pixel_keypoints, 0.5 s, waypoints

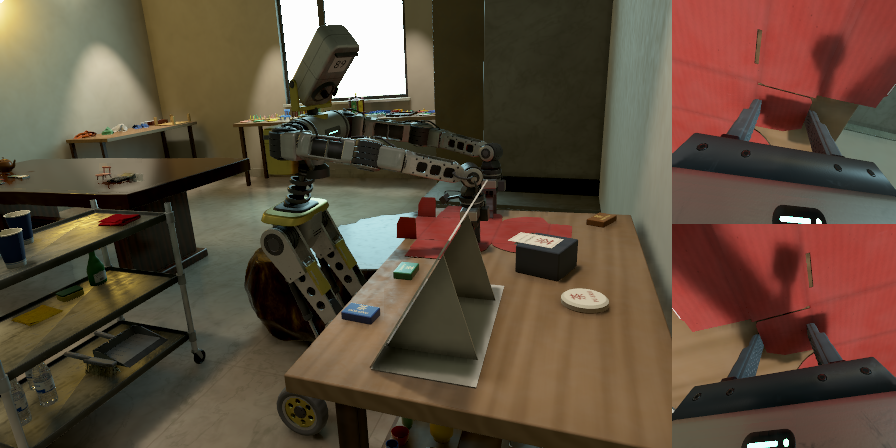R 405 57 1466, 15 93 35, 43 -38 82, 62. L 541 -39 1738, 8 97 21, 43 -23 88, 62. Base. Camera 537, -8 -95 -30

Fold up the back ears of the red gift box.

R633452486634515506639493497 L653414498654466482651465485
